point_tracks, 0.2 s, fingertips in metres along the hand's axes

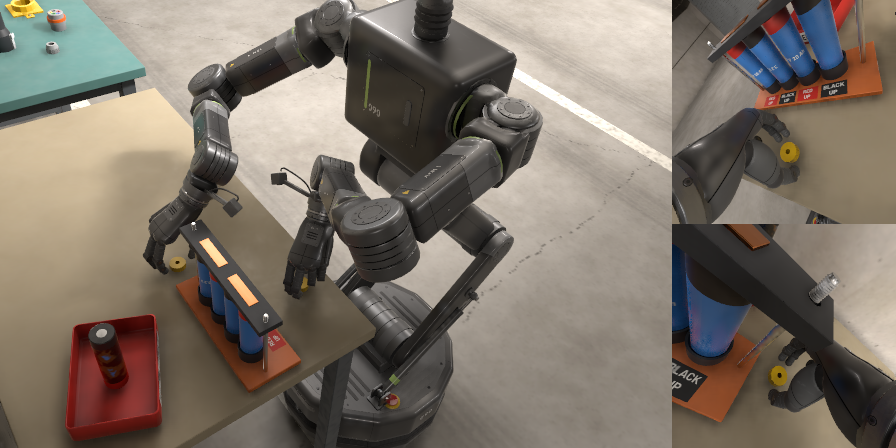R -321 72 1180, -9 71 69, -79 37 -48, 47, tips 15 16 124, 24 78 126, 7 78 125, -10 41 66, -21 39 60. L -71 111 1171, -9 72 69, 31 -64 70, 48, tips 15 -15 124, 24 -78 126, 6 -78 126, -10 -40 66, -21 -39 59. Base. Camera 925, 9 -71 -69
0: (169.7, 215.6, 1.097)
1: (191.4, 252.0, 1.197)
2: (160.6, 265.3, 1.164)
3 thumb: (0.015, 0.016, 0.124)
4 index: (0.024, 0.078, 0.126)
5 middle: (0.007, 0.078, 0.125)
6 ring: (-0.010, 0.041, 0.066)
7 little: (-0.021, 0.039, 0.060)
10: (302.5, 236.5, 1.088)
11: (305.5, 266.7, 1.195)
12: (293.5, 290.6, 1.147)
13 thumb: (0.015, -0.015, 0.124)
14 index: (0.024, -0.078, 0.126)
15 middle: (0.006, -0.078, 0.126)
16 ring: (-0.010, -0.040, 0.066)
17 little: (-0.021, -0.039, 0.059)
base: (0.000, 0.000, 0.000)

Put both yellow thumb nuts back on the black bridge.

0: (169.6, 219.2, 1.103)
1: (186.9, 257.0, 1.197)
2: (165.0, 266.5, 1.174)
3 thumb: (0.015, 0.025, 0.124)
4 index: (0.024, 0.066, 0.125)
5 middle: (0.007, 0.066, 0.125)
6 ring: (-0.010, 0.041, 0.065)
7 little: (-0.021, 0.039, 0.059)
10: (302.7, 240.6, 1.093)
11: (304.0, 273.7, 1.193)
12: (295.6, 290.6, 1.159)
13 thumb: (0.015, -0.025, 0.124)
14 index: (0.024, -0.066, 0.126)
15 middle: (0.006, -0.066, 0.126)
